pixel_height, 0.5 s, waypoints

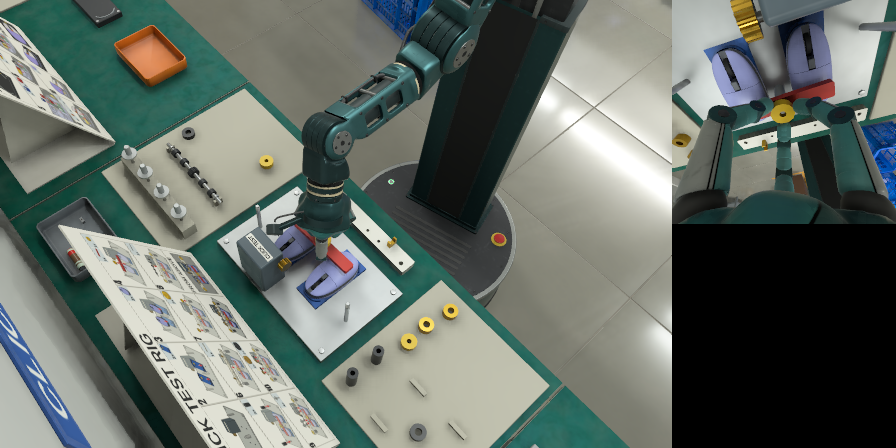R 7 970 539, 1 99 11, 7 -11 99, 27, tips 0 -24 153, 19 11 153, -18 11 152. Base. Camera 1051, 3 86 50, 100 -3 0

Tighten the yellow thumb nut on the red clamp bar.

R322235083500382499508t500497499i504502499m496502500
